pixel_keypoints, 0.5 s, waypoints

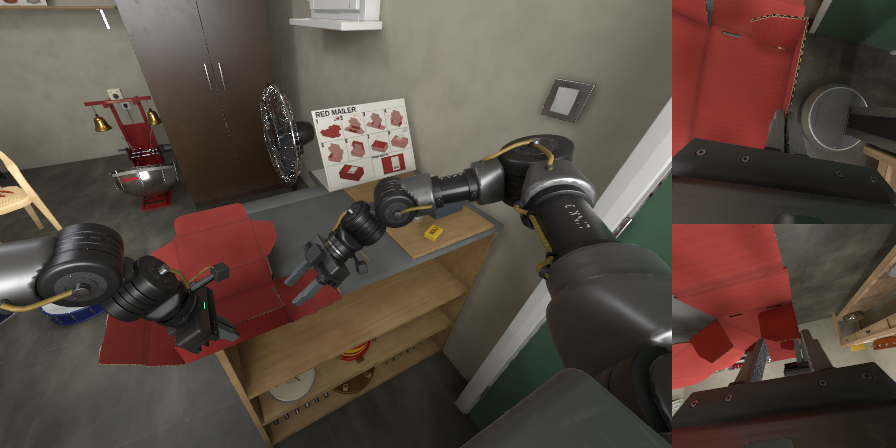R -89 144 592, -70 70 13, 42 56 -71, 48. L -210 219 548, 38 60 70, 43 56 -71, 3. Base. Camera 1416, 0 -79 -62

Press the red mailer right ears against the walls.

R450483494433531566442567549 L350627501396667504395655496 B500500500
